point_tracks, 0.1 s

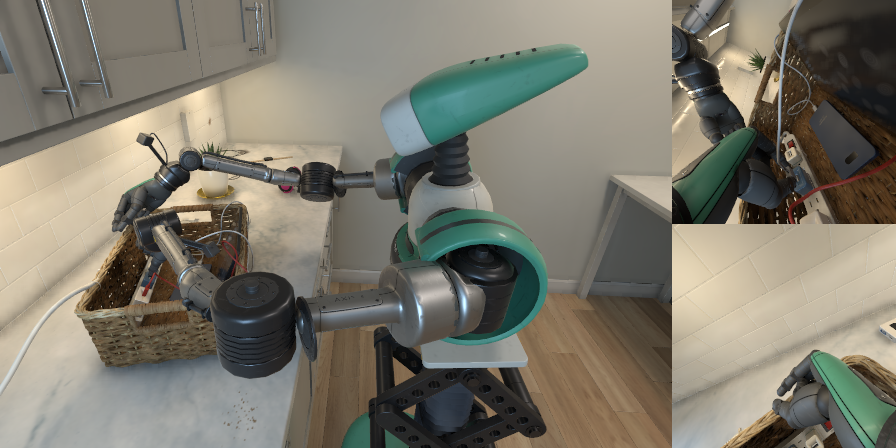R -495 5 856, -25 85 -46, -84 4 54, 0, tips 15 37 124, 16 56 126, 6 44 74, -10 40 66, -22 39 59. L -408 96 841, -49 74 46, 11 57 -81, 2, tips 16 -35 124, 16 -59 125, 7 -45 62, -10 -43 56, -22 -42 51. Base. Camera 1494, 1 -88 -47
0: (143.9, 183.0, 0.912)
1: (120.7, 224.9, 0.851)
2: (116.1, 225.3, 0.862)
3: (0.015, 0.037, 0.124)
4: (0.016, 0.056, 0.126)
5: (0.006, 0.044, 0.074)
6: (-0.010, 0.040, 0.066)
7: (-0.022, 0.039, 0.059)
10: (168.7, 226.1, 0.786)
11: (151.9, 268.9, 0.832)
12: (154.7, 262.3, 0.850)
13: (0.016, -0.035, 0.124)
14: (0.016, -0.059, 0.125)
15: (0.007, -0.045, 0.062)
16: (-0.010, -0.043, 0.056)
17: (-0.022, -0.042, 0.051)
base: (0.000, 0.000, 0.000)

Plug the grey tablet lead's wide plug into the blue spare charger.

0: (143.9, 183.0, 0.912)
1: (120.7, 224.9, 0.851)
2: (116.1, 225.2, 0.862)
3: (0.015, 0.037, 0.125)
4: (0.017, 0.057, 0.125)
5: (0.006, 0.044, 0.075)
7: (-0.021, 0.039, 0.059)
10: (168.7, 226.5, 0.786)
11: (152.1, 268.9, 0.833)
12: (154.6, 263.0, 0.849)
13: (0.019, -0.063, 0.112)
14: (0.021, -0.030, 0.110)
16: (-0.010, -0.044, 0.055)
17: (-0.021, -0.042, 0.051)
